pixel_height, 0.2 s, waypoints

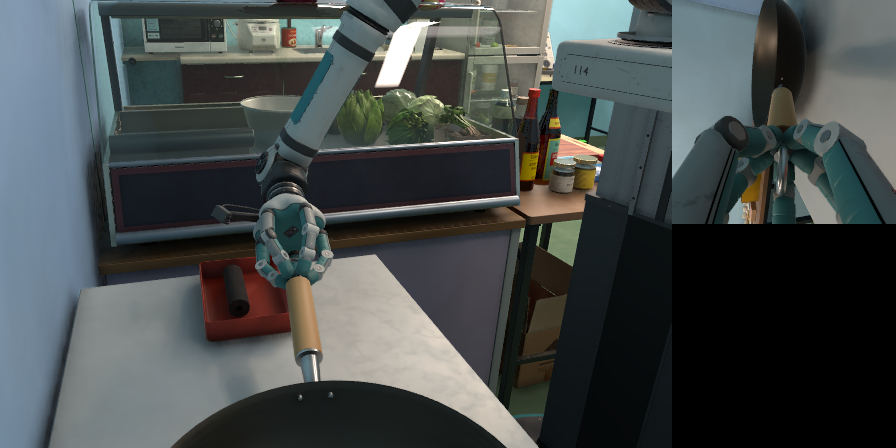R -46 357 681, 15 27 -95, 66 69 30, 12, tips 0 -15 146, 13 -4 146, 8 10 146, -8 12 147, -15 -5 146. Base. Camera 480, 1 38 92, 100 -2 0

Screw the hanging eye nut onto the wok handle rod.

R296274122507515450488t501510495i491506494m489487490r506487493l516503492 B500500500
